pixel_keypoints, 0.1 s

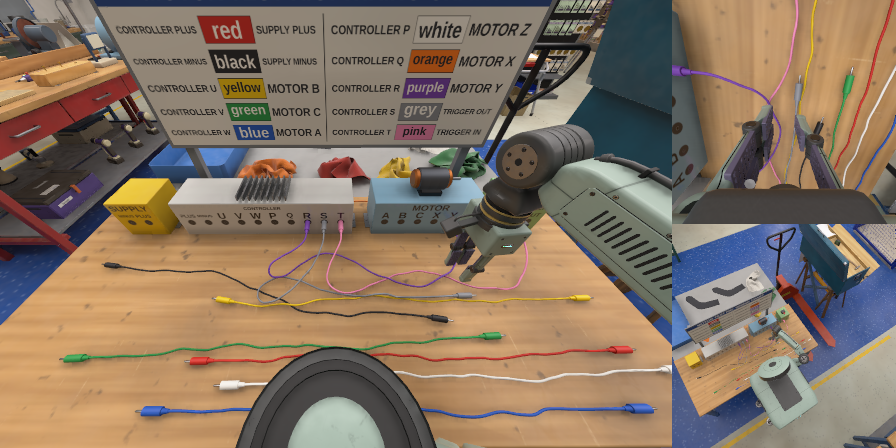R 258 86 456, 2 69 72, 9 72 -69, 28. Base. Head 0 46. Camera 478, 0 -69 -72

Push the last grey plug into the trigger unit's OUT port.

R658509508624552506635583505 E501500
